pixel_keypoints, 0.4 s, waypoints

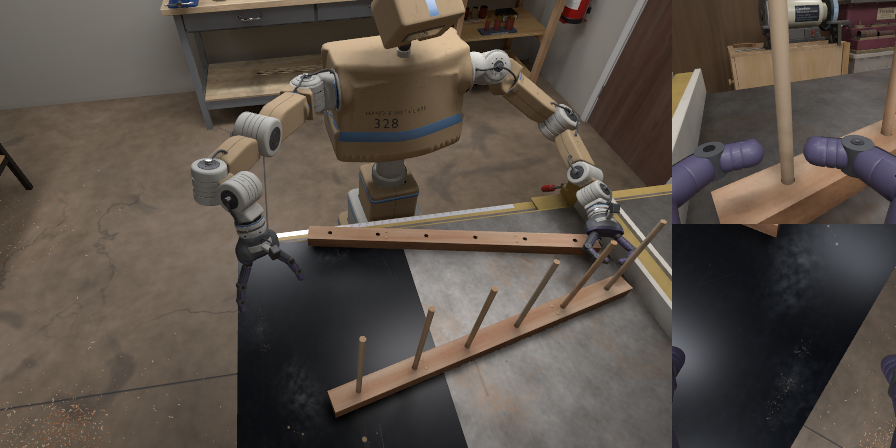R -139 145 916, 19 88 44, -79 41 -46, 126, tips 0 -75 146, 0 74 147. L 710 103 1076, -14 79 -60, -99 -9 12, 23, tips 0 20 130, 0 -20 130. Base. Camera 987, -2 -66 -75

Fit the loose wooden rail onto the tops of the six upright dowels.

R450479370492559353438593282t500500501i500500500 L764504501768558500783560501t500500500i500500500 B500500500
